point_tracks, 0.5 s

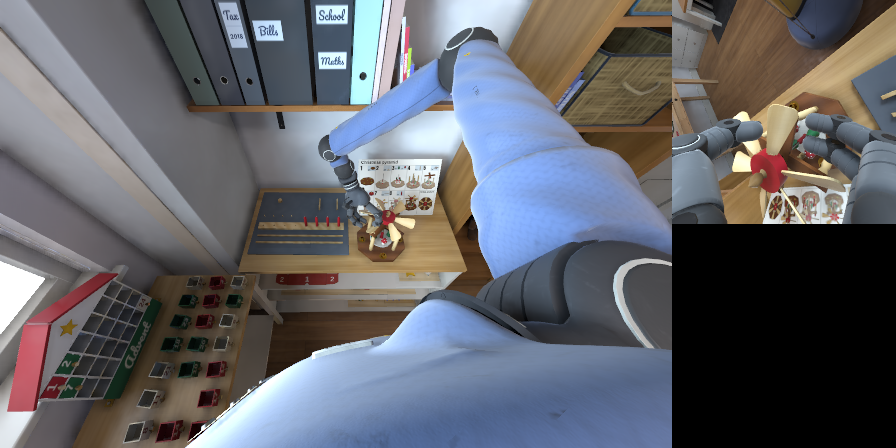R 140 4 946, 42 81 41, -64 -6 76, 48, tips 0 -37 159, 15 34 160, -15 35 160. Base. Head -23 53. Camera 975, 0 -60 -80
0: (357.5, 199.8, 0.896)
1: (374.5, 224.5, 0.919)
2: (362.3, 223.5, 0.972)
3: (0.000, -0.037, 0.159)
4: (0.015, 0.034, 0.160)
5: (-0.015, 0.035, 0.160)
base: (0.000, 0.000, 0.000)
head: (-0.403, 0.926)

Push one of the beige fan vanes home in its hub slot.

0: (358.1, 201.2, 0.899)
1: (375.2, 225.8, 0.921)
2: (363.0, 224.8, 0.974)
head: (-0.401, 0.925)
